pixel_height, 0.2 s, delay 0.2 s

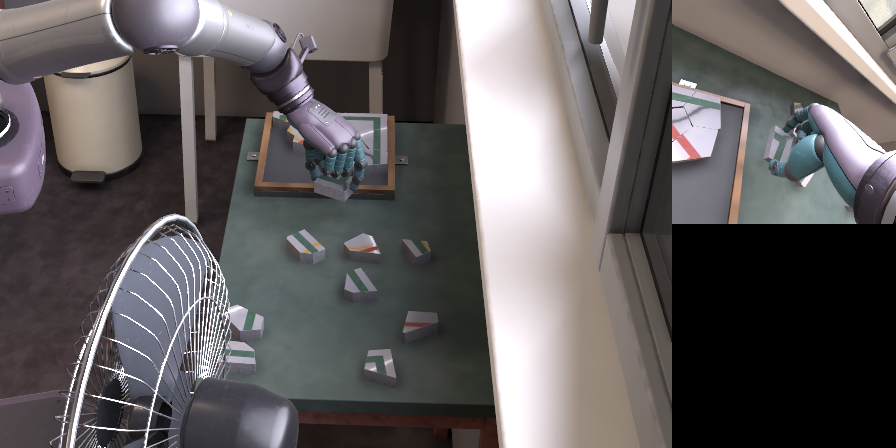R 7 981 1414, 1 100 -1, 90 -2 -44, 32, tips 15 15 124, 15 79 125, 7 45 63, -10 42 56, -22 41 51. Base. Camera 1052, 1 60 80, 100 -1 0

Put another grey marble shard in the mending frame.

R369156065500452499485t501517497i502482497m500500500r500500500l501500500 B500500500
